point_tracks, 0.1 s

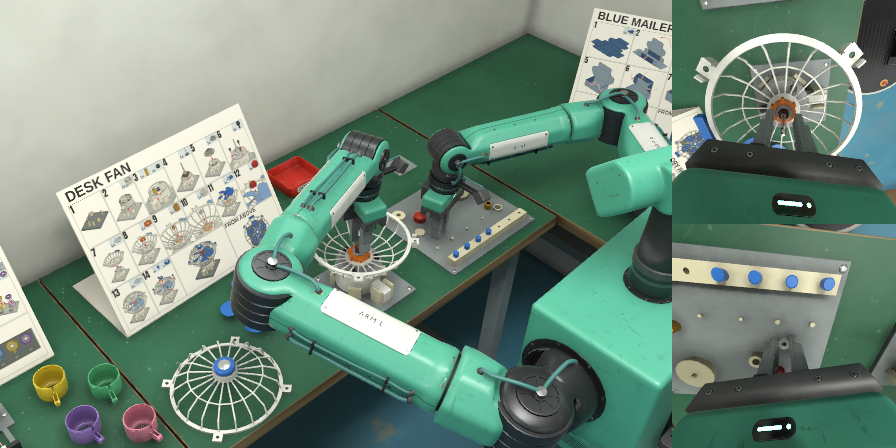R 221 13 1743, -2 76 65, -54 54 -65, 16. L 45 33 1574, -1 76 65, 46 59 -67, 28. Base. Camera 1168, 1 -76 -65
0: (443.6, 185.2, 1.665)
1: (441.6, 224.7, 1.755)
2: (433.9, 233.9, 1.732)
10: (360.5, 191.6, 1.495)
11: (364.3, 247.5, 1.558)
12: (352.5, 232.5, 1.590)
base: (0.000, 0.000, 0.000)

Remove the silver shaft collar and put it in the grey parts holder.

0: (443.5, 185.5, 1.666)
1: (439.9, 227.0, 1.751)
2: (435.7, 232.0, 1.738)
10: (360.4, 193.2, 1.498)
11: (364.3, 248.9, 1.560)
12: (352.4, 234.0, 1.593)
